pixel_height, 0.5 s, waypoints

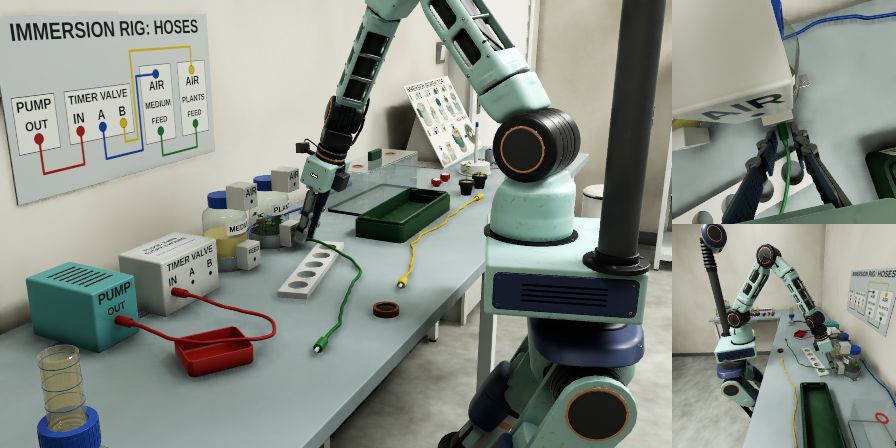R -73 457 1452, -30 94 18, 48 -1 88, 26. Base. Camera 495, 0 29 96, 100 1 0

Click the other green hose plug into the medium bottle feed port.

R309215080500494500501 B500500500
